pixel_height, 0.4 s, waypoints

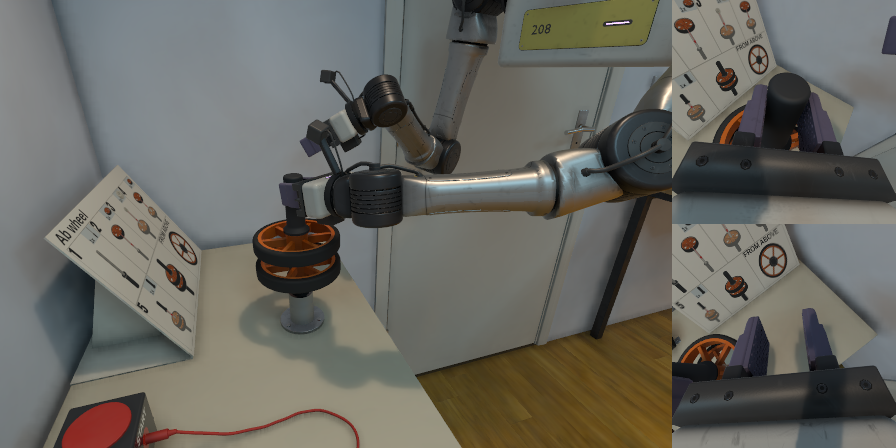R -52 151 761, -84 50 21, 25 0 97, 36. L -71 198 588, -72 17 67, 68 0 73, 33. Base. Camera 475, -1 40 91, 100 1 0

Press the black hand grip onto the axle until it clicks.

R312143324500500500500 L297186286498500498495 B500500500
